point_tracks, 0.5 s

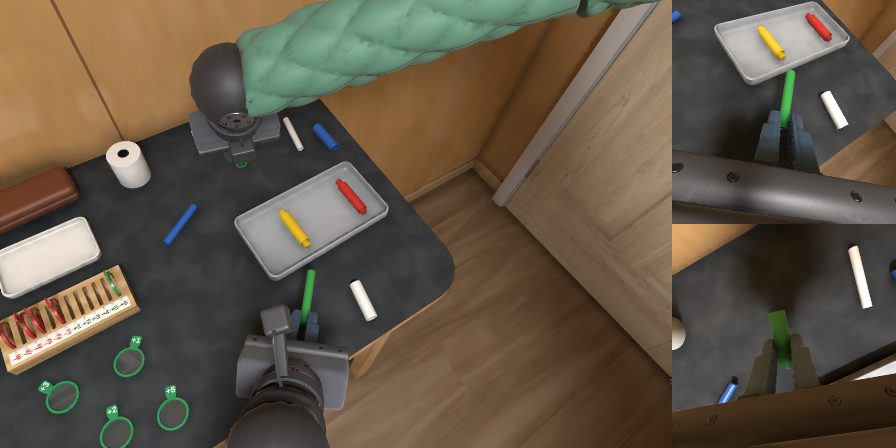R -152 -112 680, -18 19 96, 94 -26 23, 16. L -41 124 551, 4 -33 94, 99 14 1, 10. Camera 1419, 8 -51 -86
0: (233.9, 118.7, 0.564)
1: (225.6, 153.6, 0.676)
2: (248.6, 148.5, 0.684)
10: (289.8, 385.7, 0.438)
11: (314.3, 322.8, 0.551)
12: (290.9, 319.6, 0.551)

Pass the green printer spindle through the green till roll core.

0: (272.5, 136.0, 0.533)
1: (257.7, 171.5, 0.643)
2: (267.4, 162.9, 0.649)
10: (239.3, 358.1, 0.428)
11: (306.7, 319.2, 0.531)
12: (294.3, 309.1, 0.537)
